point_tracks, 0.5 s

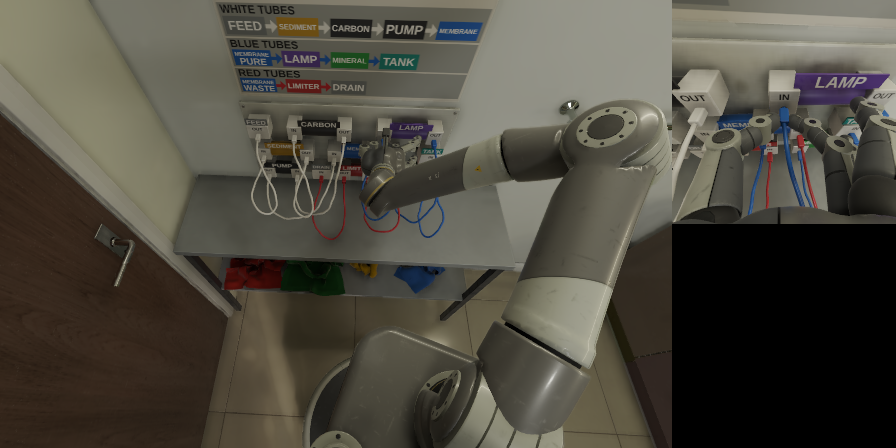R 138 -225 947, 13 -57 81, 99 12 -7, 7, tips 0 -16 175, 30 95 176, 0 14 177, -30 95 176. Base. Head 22 60. Camera 1769, 0 -50 -86
0: (381.9, 163.2, 0.850)
1: (377.7, 145.2, 0.948)
2: (386.9, 146.1, 0.946)
3: (0.000, -0.016, 0.175)
4: (0.030, 0.095, 0.176)
5: (0.000, 0.014, 0.177)
6: (-0.030, 0.095, 0.176)
base: (0.000, 0.000, 0.000)
head: (0.382, 1.044)

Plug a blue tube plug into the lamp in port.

0: (382.0, 158.8, 0.852)
1: (379.1, 141.2, 0.949)
2: (386.0, 141.9, 0.948)
3: (0.000, 0.005, 0.165)
5: (0.000, -0.020, 0.159)
